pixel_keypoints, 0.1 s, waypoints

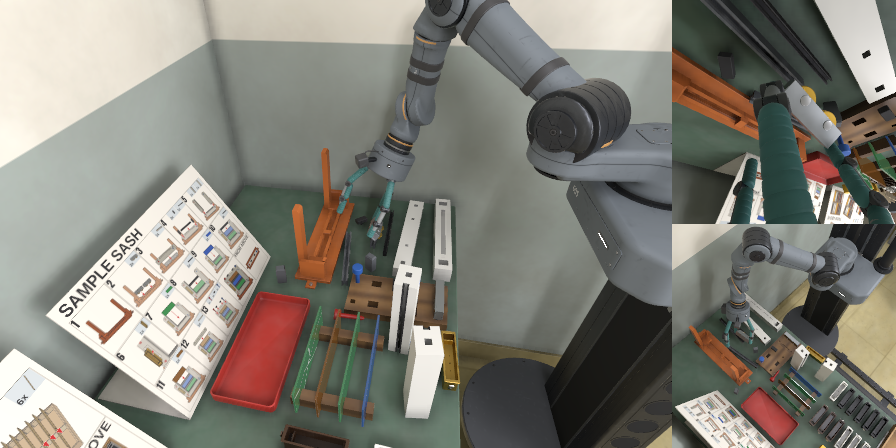R 66 -9 981, -36 82 44, 91 42 -3, 106. Base. Camera 1468, -3 -77 -64

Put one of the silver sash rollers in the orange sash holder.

R545428517497461504534502522 B500499500
